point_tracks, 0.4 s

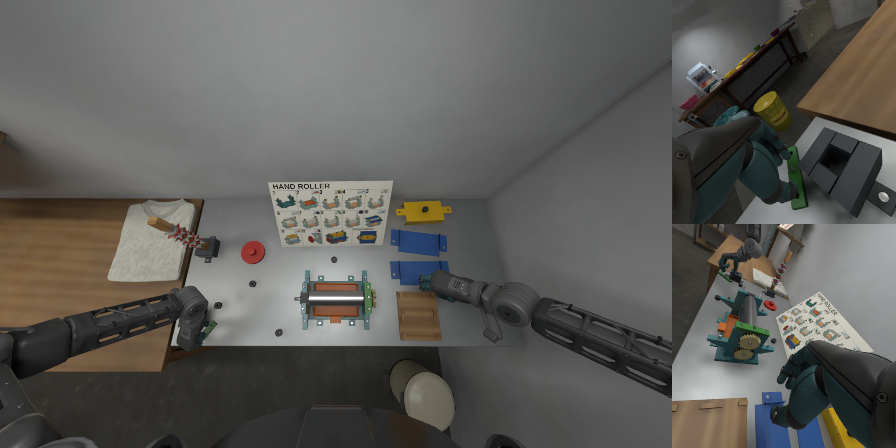R 293 204 690, -1 36 93, -84 -50 19, 33, tips 15 23 124, 24 70 125, 6 71 125, -10 41 66. L -474 380 797, 0 36 93, 40 -85 33, 33, tips 15 -23 125, 24 -71 125, 6 -71 126, -10 -40 66. Base. Head 0 69. Camera 1722, 0 -36 -93
0: (449.9, 285.6, 0.579)
1: (439.0, 294.5, 0.686)
2: (423.0, 284.9, 0.695)
3: (0.015, 0.023, 0.124)
4: (0.024, 0.070, 0.125)
5: (0.006, 0.071, 0.125)
6: (-0.010, 0.041, 0.066)
10: (178.5, 333.9, 0.685)
11: (204.9, 323.3, 0.806)
12: (195.9, 338.4, 0.788)
13: (0.015, -0.023, 0.125)
14: (0.024, -0.071, 0.125)
15: (0.006, -0.071, 0.126)
16: (-0.010, -0.040, 0.066)
base: (0.000, 0.000, 0.000)
head: (0.001, 1.201)

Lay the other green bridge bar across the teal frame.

0: (449.8, 285.6, 0.578)
1: (438.9, 294.5, 0.685)
2: (423.0, 284.8, 0.695)
4: (0.024, 0.071, 0.126)
10: (178.5, 333.9, 0.685)
11: (205.1, 323.4, 0.805)
12: (195.7, 338.2, 0.788)
